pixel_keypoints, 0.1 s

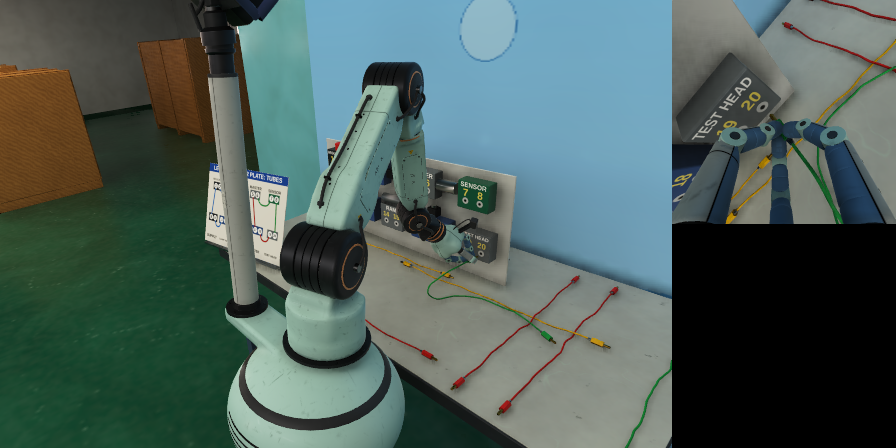R 377 96 1239, 72 47 50, -35 88 -33, 5, tips 0 -10 146, 8 2 142, -12 0 144. Base. Camera 738, -7 -91 -41

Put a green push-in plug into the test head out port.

R608521498634544500633552502t500505498i479492484m521497488 B500500500
